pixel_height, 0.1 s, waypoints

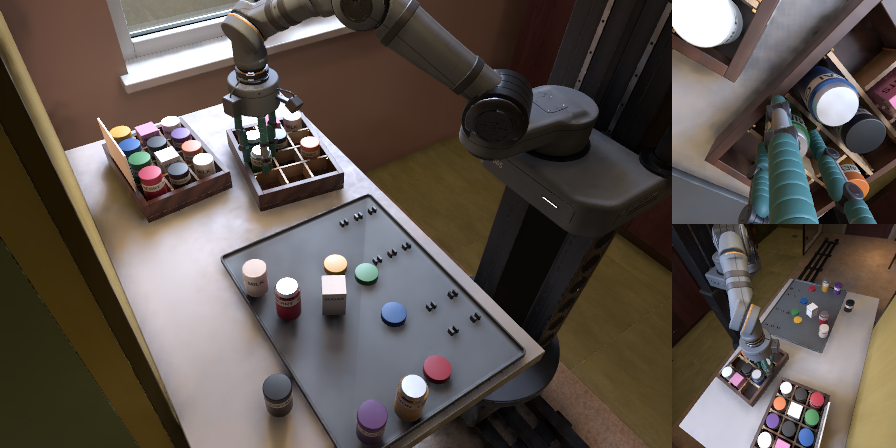R -153 715 901, 0 100 -1, -36 1 93, 51. Camera 779, 1 72 70, 100 -2 0

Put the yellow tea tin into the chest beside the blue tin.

R260156066501500500502
